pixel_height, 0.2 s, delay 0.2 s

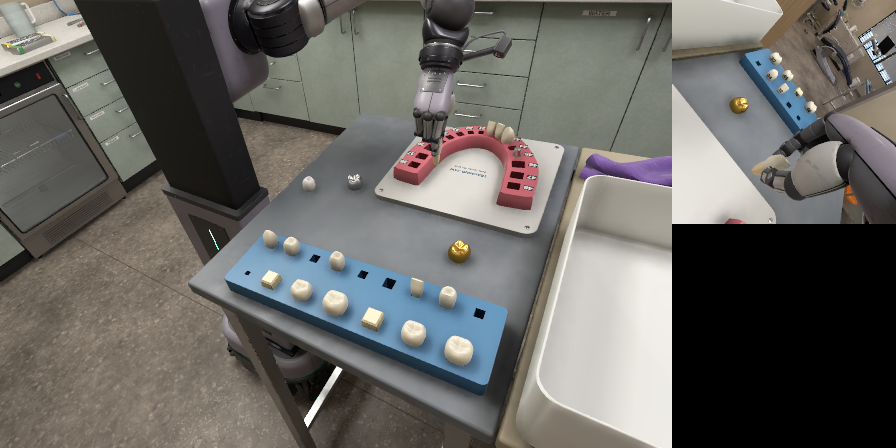R 118 354 554, 0 100 -1, -42 -1 -91, 4, tips 13 28 105, 13 51 105, 6 38 53, -8 35 47. Base. Camera 477, -9 67 74, 99 13 0

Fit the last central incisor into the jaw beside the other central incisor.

R466113122501496500496t501513496i502487496m500500500r500500500
